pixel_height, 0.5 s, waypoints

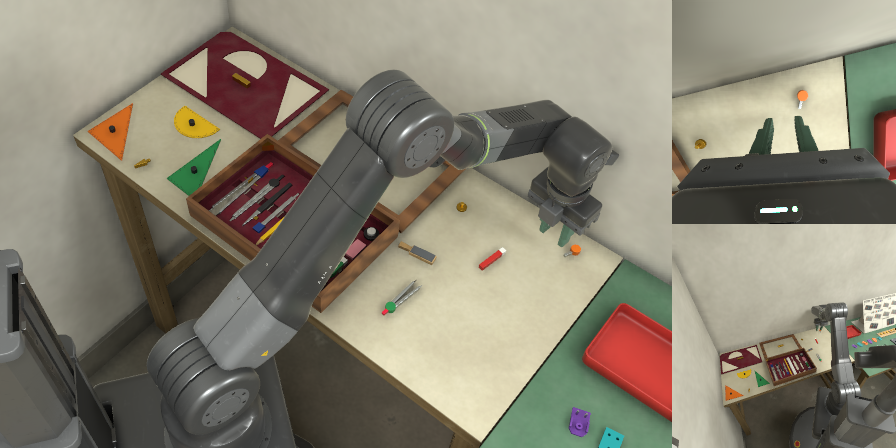R 386 1094 822, 7 100 7, 66 0 -75, 30. Base. Camera 1148, 0 79 61, 100 0 0

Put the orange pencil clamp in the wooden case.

R578240036501502498500 B500499500
